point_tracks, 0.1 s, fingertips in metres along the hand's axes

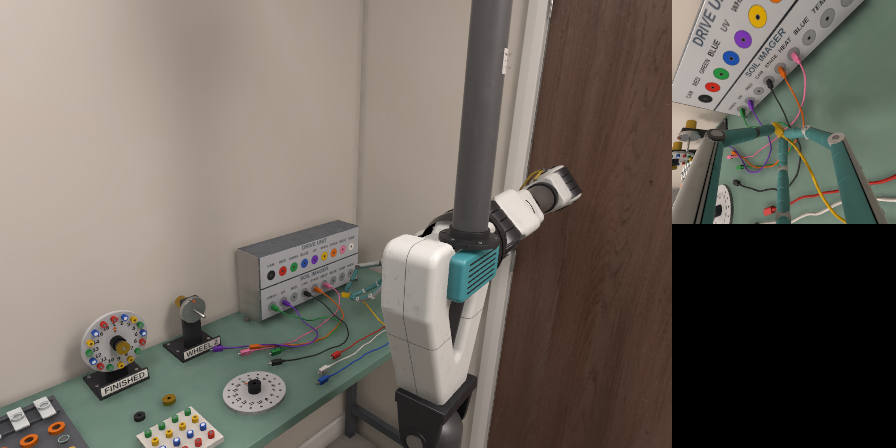R 51 221 1384, -73 55 41, 62 79 4, 12, tips 0 -22 199, 7 3 199, -7 2 198. Base. Camera 716, 2 -96 -29
0: (381.1, 274.4, 1.336)
1: (348.3, 289.8, 1.384)
2: (354.6, 297.8, 1.385)
3 thumb: (0.000, -0.022, 0.199)
4 index: (0.007, 0.003, 0.199)
5 middle: (-0.007, 0.002, 0.198)
base: (0.000, 0.000, 0.000)

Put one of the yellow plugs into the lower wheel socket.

0: (382.6, 273.8, 1.342)
1: (349.7, 286.4, 1.399)
2: (358.1, 297.7, 1.398)
4 index: (-0.016, 0.000, 0.190)
5 middle: (0.017, -0.001, 0.189)
